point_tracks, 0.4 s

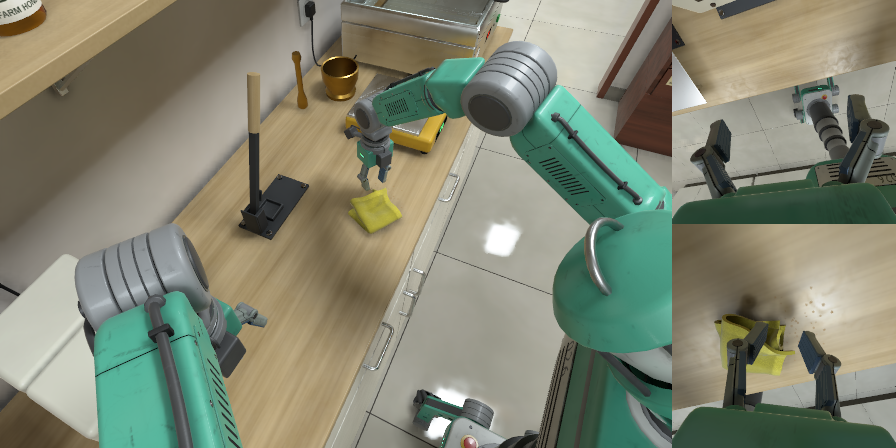R 99 -111 1039, 6 61 79, 85 -44 28, 39. L -132 174 477, 5 60 80, 48 -72 50, 116. Base. Camera 828, -4 -60 -80
0: (374.1, 144.9, 0.944)
1: (363.6, 184.9, 1.031)
2: (382.3, 175.5, 1.047)
10: (190.3, 330.5, 0.380)
11: (257.3, 321.0, 0.511)
12: (185.7, 424.4, 0.442)
base: (0.000, 0.000, 0.000)

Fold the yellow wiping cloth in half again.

0: (371.1, 136.6, 0.940)
1: (360.6, 177.1, 1.028)
2: (379.1, 167.1, 1.046)
10: (190.1, 330.4, 0.381)
11: (257.2, 320.9, 0.511)
12: (185.6, 424.2, 0.442)
